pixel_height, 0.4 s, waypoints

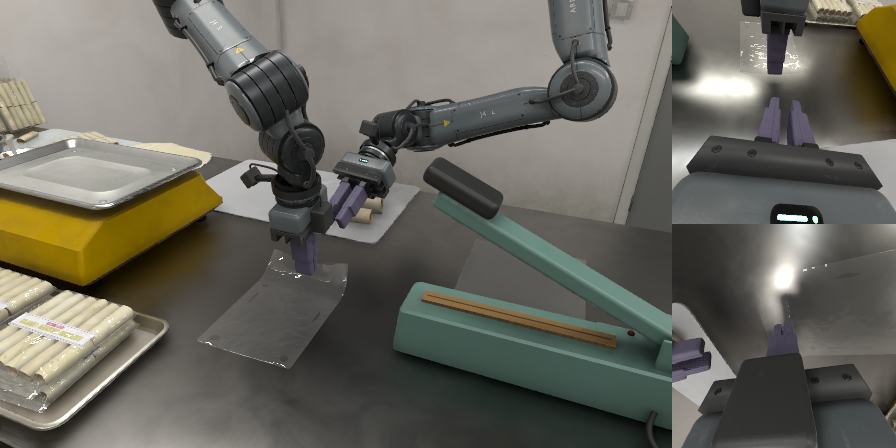R -43 401 688, 7 98 16, -40 17 -90, 2. L 5 366 791, -51 55 -67, -80 0 60, 16. Base. Camera 433, 0 43 90, 100 -1 0

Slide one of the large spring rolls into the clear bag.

R305263032500500500498 L328221062500475500494 B500500500
